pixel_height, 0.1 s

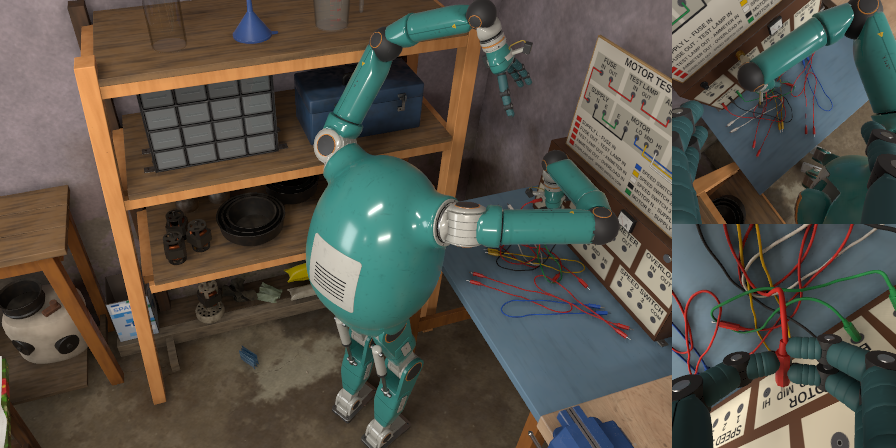R 679 1202 1373, 20 98 -4, 35 -3 93, 4, tips 0 -12 129, 12 9 131, -12 10 131. L 466 737 1344, 51 85 -14, -43 11 -90, 126, tips 0 75 145, 12 -74 147, -12 -74 147. Base. Camera 1350, 0 66 75, 100 0 0

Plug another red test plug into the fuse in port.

R546212157493482502496t500516489i500487492m500486492 L516095612500500500500 B500500500
